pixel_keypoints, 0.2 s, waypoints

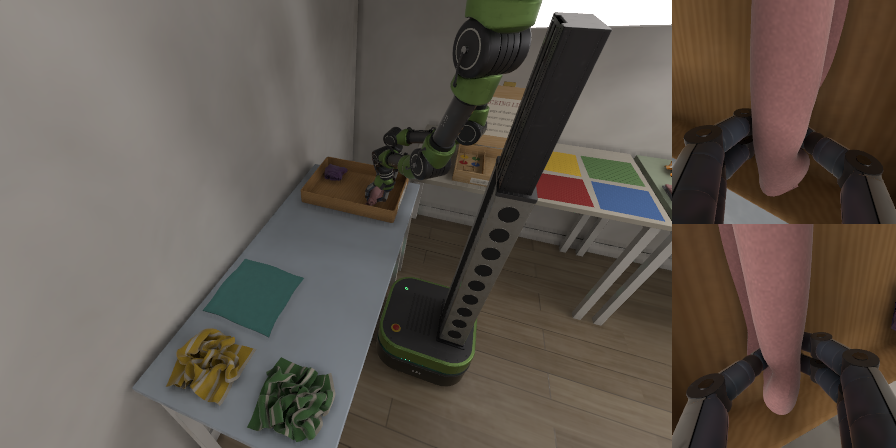R 237 -230 1641, -39 58 71, -85 -53 -3, 10, tips 0 -15 146, 12 13 147, -12 13 147. L 171 -116 1511, -39 59 71, 85 53 3, 9, tips 0 12 143, 12 -14 145, -12 -15 146. Base. Camera 1760, 0 -75 -66

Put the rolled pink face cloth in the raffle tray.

R556410507544434506542432506t500502500i500498499m500499500 L547440507534465507532462507t500490495i500509497m500510496 B500500500
